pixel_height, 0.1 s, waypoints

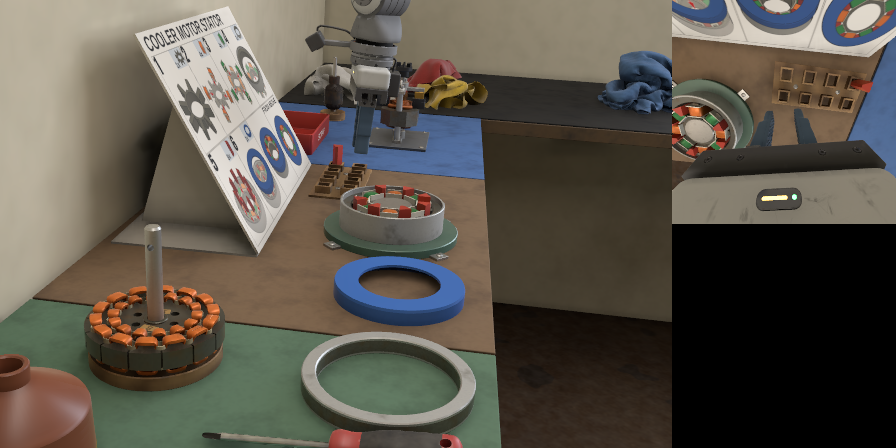R 53 294 1169, -7 100 -1, -5 0 100, 29. Camera 382, 2 34 94, 100 -5 0

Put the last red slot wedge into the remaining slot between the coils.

R353137085500506502500
